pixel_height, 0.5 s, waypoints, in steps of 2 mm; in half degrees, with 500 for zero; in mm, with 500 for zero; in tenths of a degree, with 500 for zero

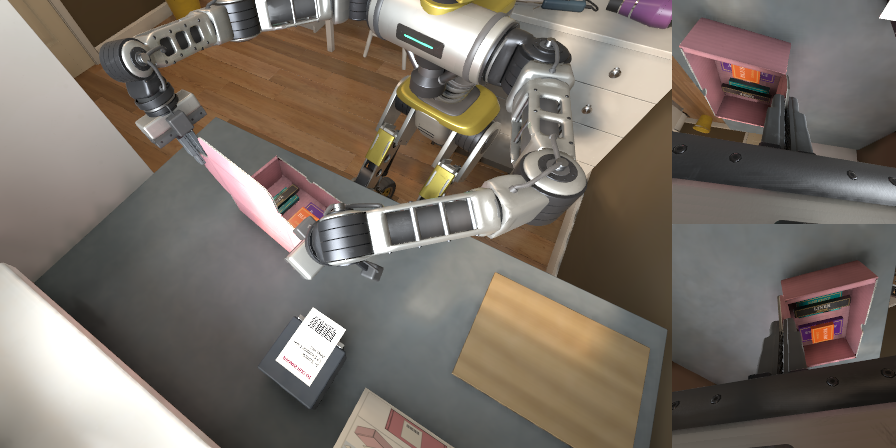R -310 519 468, 23 96 -15, 67 -4 75, 2. L -80 545 262, -35 86 36, -66 4 -75, 2. Base. Camera 1459, -4 87 49, 100 5 0

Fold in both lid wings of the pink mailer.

R206152471501536501498 L311239458499465499498
